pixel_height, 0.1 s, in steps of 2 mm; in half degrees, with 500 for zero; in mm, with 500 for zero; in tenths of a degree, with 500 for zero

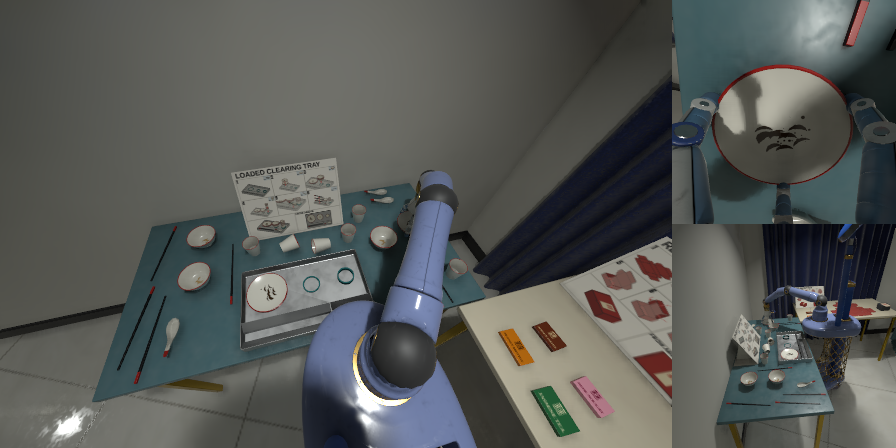R 353 802 649, 1 100 -1, -100 1 3, 139, tips 0 -80 147, 66 38 147, -66 37 148. Base. Camera 1600, 0 78 63, 100 0 0

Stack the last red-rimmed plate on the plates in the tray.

R413219412500500500485t500512503i481490504m518491504 B500500500
